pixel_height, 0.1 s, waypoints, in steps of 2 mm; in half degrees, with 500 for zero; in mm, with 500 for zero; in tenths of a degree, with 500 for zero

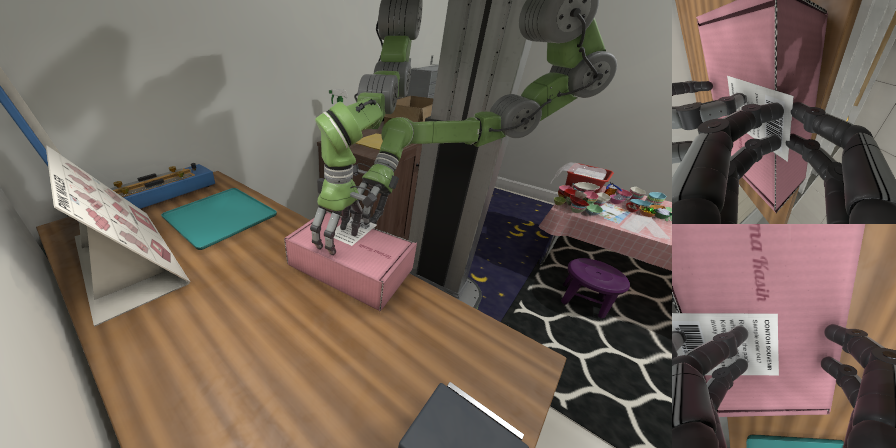R 3 410 586, -1 100 0, -58 -1 -81, 73, tips 19 -42 147, 18 47 146, -18 47 146, -18 -47 146. L 67 421 681, -40 75 -54, 43 67 61, 5, tips 19 12 145, 18 -8 142, -18 -10 143, -18 9 145. Base. Camera 1287, 0 54 84, 100 1 0

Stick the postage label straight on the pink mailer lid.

R338236437501500498514t500494500i500508500m500506500r500499501 L361225423502500497497t500499499i500503502m500505501r500497498 B501500500
